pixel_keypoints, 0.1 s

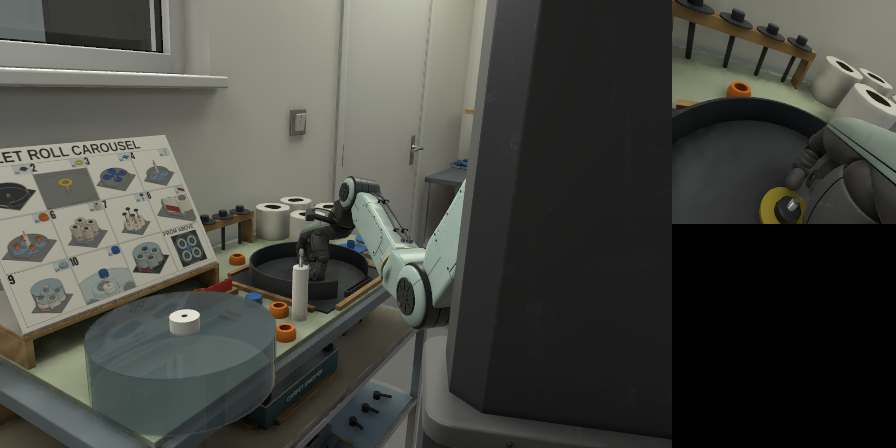R -66 120 1217, -22 95 22, -40 -29 87, 26, tips 22 25 130, 23 86 131, 8 54 75, -14 51 68. Base. Camera 1342, 5 -96 -27

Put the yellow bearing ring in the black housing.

R482504501474580507469573496t500507498i500492497m500500500r500500500 B500500500
